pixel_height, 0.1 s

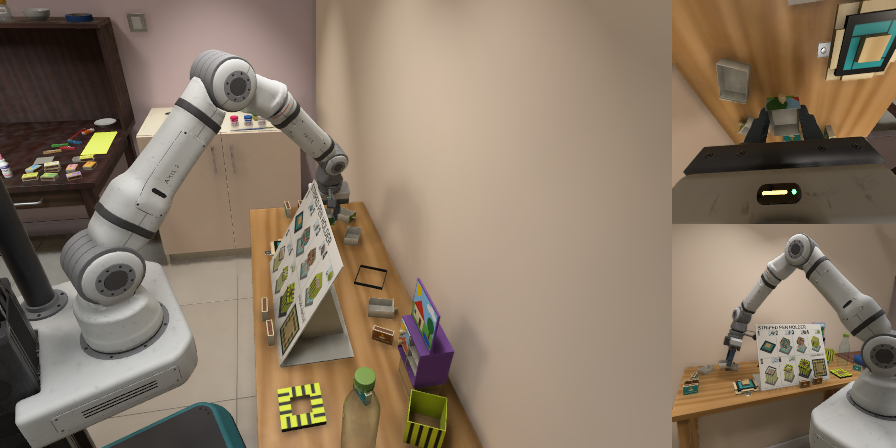R -9 658 1046, -5 96 27, -99 0 -17, 41. Base. Camera 734, 2 55 84, 100 -3 0

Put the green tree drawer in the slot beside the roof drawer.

R334217096498504500498 B500500500
